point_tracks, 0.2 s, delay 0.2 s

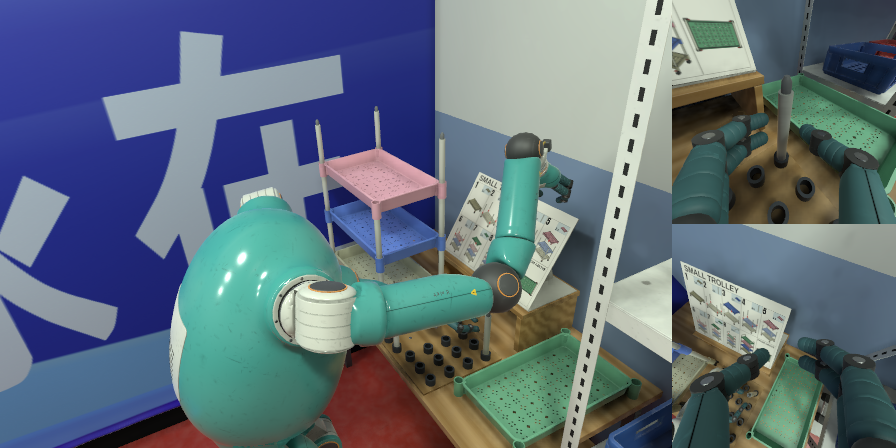R 517 -74 1154, 56 33 76, 77 13 -63, 31, tips 0 -25 145, 12 23 146, -12 24 147. L 405 288 1395, 94 33 -10, -26 48 -84, 34, tips 0 26 146, 12 -25 147, -12 -25 146. Base. Camera 1660, -10 -87 -48
0: (536.3, 172.1, 1.063)
1: (537.4, 191.6, 1.169)
2: (559.4, 193.5, 1.138)
3: (0.000, -0.025, 0.145)
4: (0.012, 0.023, 0.146)
5: (-0.012, 0.024, 0.147)
10: (433.8, 306.9, 1.407)
11: (473.0, 327.3, 1.373)
12: (473.2, 315.3, 1.418)
13: (0.000, 0.026, 0.146)
14: (0.012, -0.025, 0.147)
15: (-0.012, -0.025, 0.146)
base: (0.000, 0.000, 0.000)

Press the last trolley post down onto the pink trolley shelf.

0: (536.4, 172.1, 1.063)
1: (537.3, 191.6, 1.170)
2: (559.5, 193.6, 1.138)
4: (0.012, 0.023, 0.145)
10: (444.2, 307.9, 1.398)
11: (483.9, 327.0, 1.368)
12: (483.8, 317.6, 1.404)
13: (0.000, 0.018, 0.146)
14: (0.012, -0.016, 0.147)
15: (-0.012, -0.018, 0.147)
